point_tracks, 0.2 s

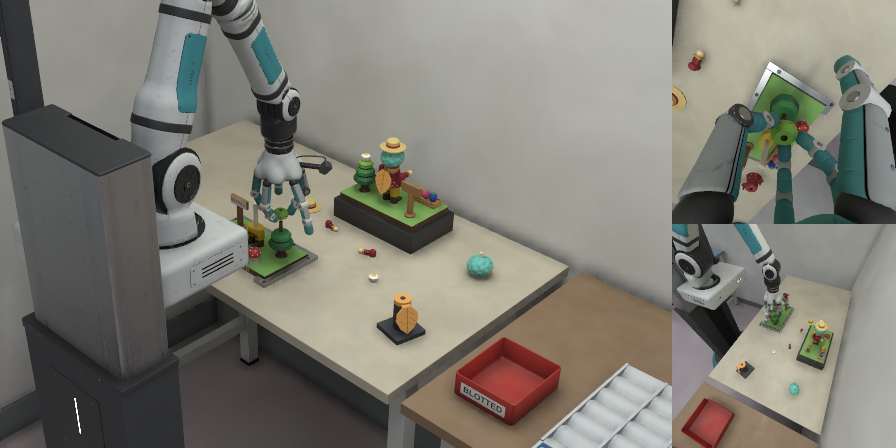R -118 -26 2093, -1 86 51, -92 19 -34, 29, tips 0 -23 145, 89 -29 145, 14 18 146, -13 18 146, -90 -29 145. Base. Camera 1176, 2 -86 -51
0: (278.4, 160.1, 2.031)
1: (290.2, 208.4, 2.101)
2: (268.4, 212.8, 2.085)
3: (0.000, -0.023, 0.145)
4: (0.089, -0.029, 0.145)
5: (0.014, 0.018, 0.146)
6: (-0.013, 0.018, 0.146)
7: (-0.090, -0.029, 0.145)
base: (0.000, 0.000, 0.000)

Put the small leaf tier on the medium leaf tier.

0: (278.8, 160.2, 2.031)
1: (287.3, 209.3, 2.098)
2: (272.1, 212.1, 2.087)
3: (0.000, -0.015, 0.142)
5: (0.009, 0.013, 0.142)
6: (-0.007, 0.011, 0.142)
